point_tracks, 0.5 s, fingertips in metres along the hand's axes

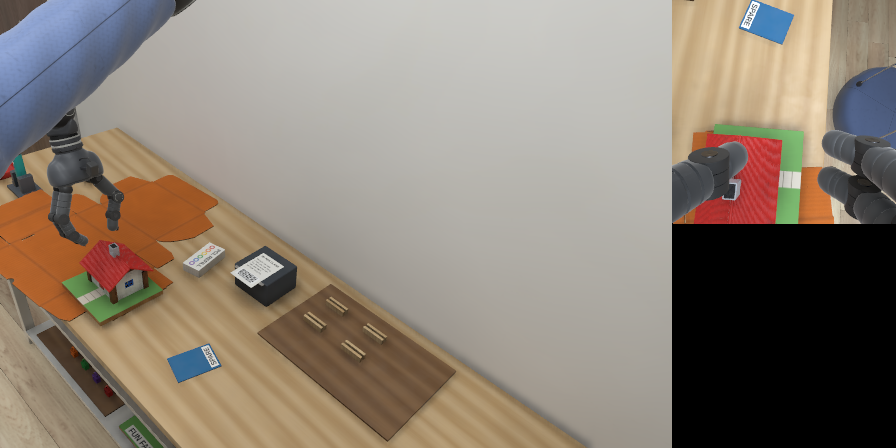R -524 11 1227, 16 92 36, -65 37 -67, 55, tips 0 -39 177, 15 38 178, -15 38 178. Camera 1019, 10 -81 -58
0: (76.5, 175.4, 1.184)
1: (109.7, 221.6, 1.252)
2: (77.8, 234.4, 1.202)
3 thumb: (0.000, -0.039, 0.177)
4 index: (0.015, 0.038, 0.178)
5 middle: (-0.015, 0.038, 0.178)

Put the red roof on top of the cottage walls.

0: (75.6, 175.1, 1.180)
1: (108.7, 221.8, 1.246)
2: (76.6, 234.3, 1.197)
5 middle: (-0.015, 0.037, 0.178)
